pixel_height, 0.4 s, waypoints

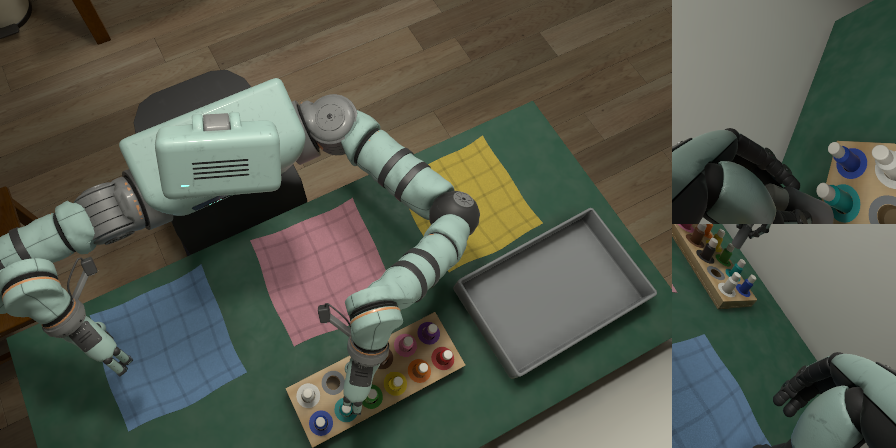R -368 981 147, 0 100 0, 67 0 -75, 36, tips 13 15 104, 18 64 105, 3 64 105. L 43 1001 86, 0 100 0, 13 0 99, 17, tips 12 -23 104, 18 -52 105, 3 -54 105. Base. Camera 1152, 1 93 36, 100 -1 0

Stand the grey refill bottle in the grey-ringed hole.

R116349171500500500501t500499501i500501500m500501500 L331377116501507501485t501489497i500507498m500503499 B500500500
